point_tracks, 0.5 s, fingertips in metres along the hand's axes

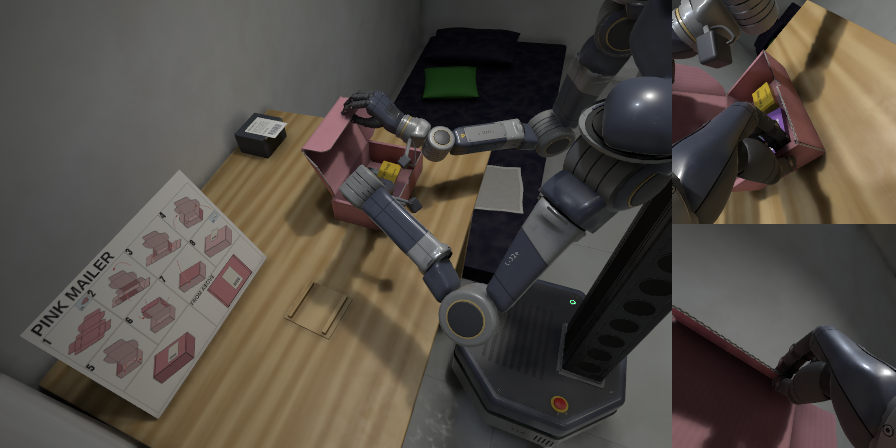R 29 -277 1042, -80 -9 59, -38 -69 -62, 0, tips 16 40 124, 20 53 124, 5 54 126, -12 53 121, -28 55 109. L 109 -25 1019, 1 60 80, -38 74 -55, 5, tips 15 -36 124, 21 -55 126, 4 -56 125, -12 -57 121, -27 -54 109. Base. Camera 1613, -14 -64 -76
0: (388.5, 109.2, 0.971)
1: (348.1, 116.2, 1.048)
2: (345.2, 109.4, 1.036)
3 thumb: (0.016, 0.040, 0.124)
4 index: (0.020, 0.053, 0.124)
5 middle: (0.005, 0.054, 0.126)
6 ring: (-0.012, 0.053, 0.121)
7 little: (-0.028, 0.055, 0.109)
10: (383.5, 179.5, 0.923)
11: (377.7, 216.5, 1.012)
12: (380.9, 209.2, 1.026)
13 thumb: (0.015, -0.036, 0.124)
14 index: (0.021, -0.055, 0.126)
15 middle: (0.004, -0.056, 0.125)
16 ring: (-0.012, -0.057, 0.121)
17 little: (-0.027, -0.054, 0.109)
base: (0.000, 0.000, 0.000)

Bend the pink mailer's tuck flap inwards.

0: (388.5, 109.2, 0.972)
1: (348.1, 116.3, 1.049)
2: (345.2, 109.5, 1.036)
3 thumb: (0.016, 0.053, 0.119)
4 index: (0.020, 0.047, 0.122)
5 middle: (0.005, 0.047, 0.123)
6 ring: (-0.012, 0.051, 0.120)
10: (383.2, 179.6, 0.923)
11: (377.8, 215.9, 1.014)
12: (380.4, 210.0, 1.025)
13 thumb: (0.017, -0.050, 0.119)
14 index: (0.020, -0.047, 0.122)
15 middle: (0.005, -0.053, 0.124)
16 ring: (-0.012, -0.055, 0.121)
17 little: (-0.027, -0.053, 0.109)
